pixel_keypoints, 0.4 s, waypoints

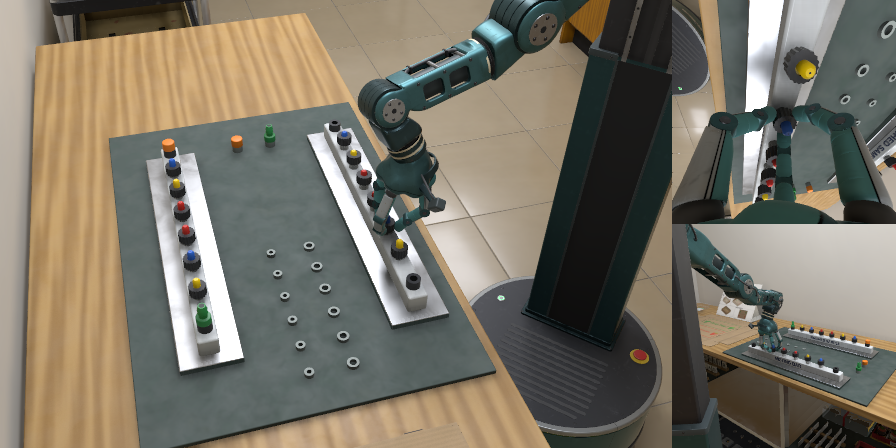R 90 -3 1320, -22 72 65, -97 -19 -13, 23, tips 0 -19 152, 17 10 152, -17 10 153. Base. Camera 1804, 0 -75 -66

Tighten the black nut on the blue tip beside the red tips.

R562426488555503492546487506t500514493i480489488m520488488 B500500500
